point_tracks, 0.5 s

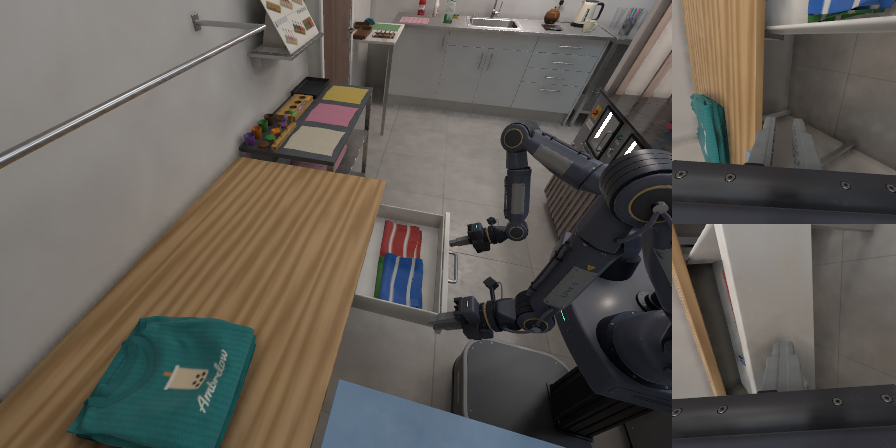R 455 75 1202, -79 25 56, 54 71 45, 0. L 254 252 787, -73 30 61, 61 68 40, 17. Base. Camera 1650, 0 -72 -69
0: (484.5, 235.3, 1.135)
1: (450.9, 240.5, 1.198)
2: (452.8, 244.0, 1.207)
10: (482.9, 316.1, 0.714)
11: (438.1, 325.8, 0.794)
12: (431.1, 317.7, 0.780)
base: (0.000, 0.000, 0.000)

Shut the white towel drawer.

0: (470.2, 233.3, 1.147)
1: (437.4, 238.0, 1.209)
2: (439.3, 241.5, 1.218)
10: (482.9, 316.1, 0.714)
11: (438.1, 325.8, 0.794)
12: (431.1, 317.8, 0.780)
